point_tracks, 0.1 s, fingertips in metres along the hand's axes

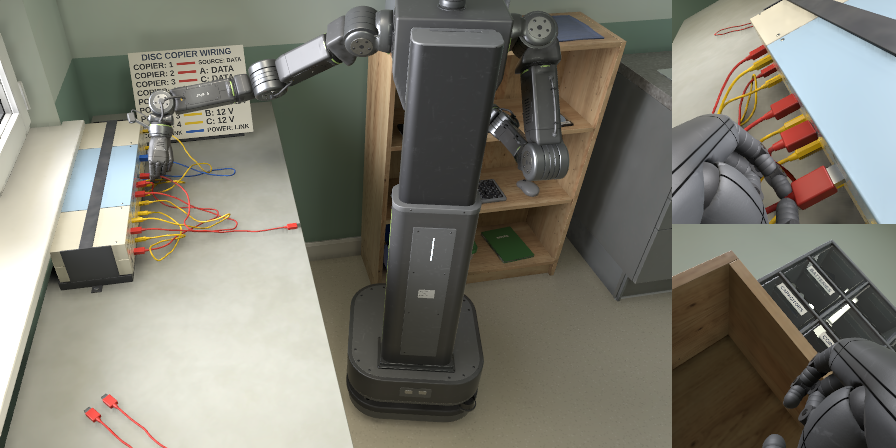R 398 -385 1872, -22 -13 97, -37 -90 -21, 13, tips 14 21 90, 14 57 91, 6 37 62, -9 34 55, -18 32 51. L -500 -124 1629, -26 80 55, -26 -60 76, 0, tips 13 -31 91, 16 -43 92, 6 -38 53, -9 -36 46, -18 -36 42. Base. Camera 1783, 1 -79 -62
0: (479.3, 97.4, 1.756)
1: (463.7, 105.0, 1.876)
2: (460.2, 95.0, 1.869)
3 thumb: (0.014, 0.021, 0.090)
4 index: (0.014, 0.057, 0.091)
5 middle: (0.006, 0.037, 0.062)
6 ring: (-0.009, 0.034, 0.055)
7 little: (-0.018, 0.032, 0.051)
10: (155.8, 138.8, 1.564)
11: (151.6, 175.4, 1.637)
12: (151.9, 179.3, 1.621)
13 thumb: (0.013, -0.031, 0.091)
14 index: (0.016, -0.043, 0.092)
15 middle: (0.006, -0.038, 0.053)
16 ring: (-0.009, -0.036, 0.046)
17 little: (-0.018, -0.036, 0.042)
base: (0.000, 0.000, 0.000)

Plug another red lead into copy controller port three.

0: (479.2, 97.4, 1.756)
1: (463.6, 105.1, 1.876)
2: (460.1, 95.0, 1.869)
4 index: (0.014, 0.057, 0.092)
10: (154.3, 137.6, 1.560)
11: (150.2, 174.2, 1.633)
12: (150.4, 178.2, 1.618)
13 thumb: (0.017, -0.049, 0.079)
14 index: (0.020, -0.026, 0.078)
